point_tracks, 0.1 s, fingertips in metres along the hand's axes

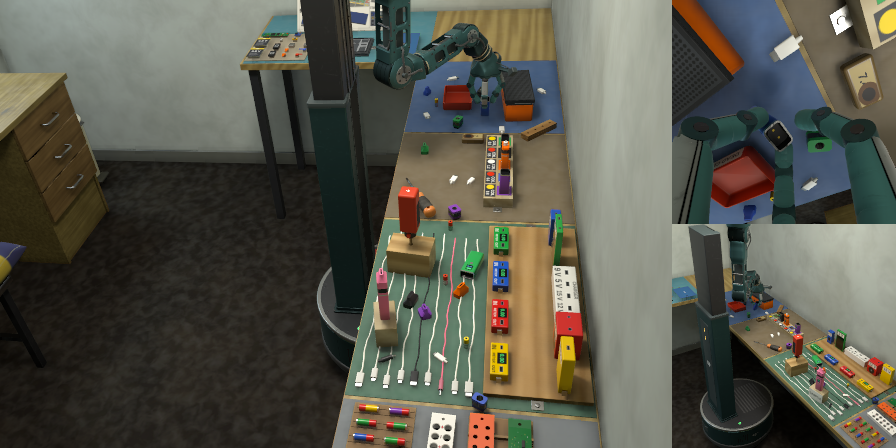R 463 -383 2160, 11 78 61, -94 27 -19, 30, tips 0 -25 153, 18 10 152, -20 12 152. Base. Camera 1148, -10 -79 -61
0: (484.9, 64.1, 2.086)
1: (491.0, 97.9, 2.164)
2: (476.6, 101.7, 2.155)
3 thumb: (0.000, -0.025, 0.153)
4 index: (0.018, 0.010, 0.152)
5 middle: (-0.020, 0.012, 0.152)
base: (0.000, 0.000, 0.000)

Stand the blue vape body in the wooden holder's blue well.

0: (484.9, 63.8, 2.086)
1: (490.4, 97.8, 2.163)
2: (477.3, 101.2, 2.155)
3 thumb: (0.000, -0.022, 0.152)
4 index: (0.016, 0.009, 0.151)
5 middle: (-0.017, 0.010, 0.151)
